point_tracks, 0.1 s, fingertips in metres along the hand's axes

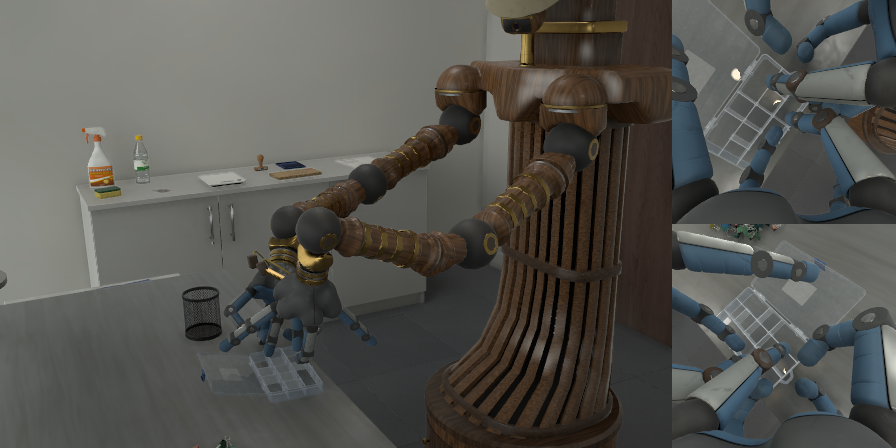R -135 250 1444, -11 88 -45, -33 40 86, 14, tips 0 0 179, 35 0 132, 0 34 132, -35 0 132. L -72 247 1413, -15 84 53, -21 -55 81, 12, tips 0 16 179, 146 0 158, 0 -16 179, -146 0 157. Camera 667, -3 -96 -27
0: (277.0, 291.8, 1.499)
1: (270.2, 345.1, 1.430)
2: (265.9, 349.4, 1.459)
3 thumb: (0.000, 0.000, 0.179)
4 index: (0.035, 0.000, 0.132)
5 middle: (0.000, 0.034, 0.132)
6 ring: (-0.035, 0.000, 0.132)
10: (306.1, 301.1, 1.350)
11: (296.9, 343.2, 1.426)
12: (299.7, 354.5, 1.400)
13 thumb: (0.000, 0.016, 0.179)
14 index: (0.146, 0.000, 0.158)
15 middle: (0.000, -0.016, 0.179)
16 ring: (-0.146, 0.000, 0.157)

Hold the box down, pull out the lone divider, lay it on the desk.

0: (277.3, 294.6, 1.500)
1: (270.4, 347.9, 1.431)
2: (266.1, 352.2, 1.461)
10: (305.6, 305.0, 1.353)
11: (296.4, 346.8, 1.429)
12: (299.2, 358.1, 1.403)
16 ring: (-0.146, 0.000, 0.158)
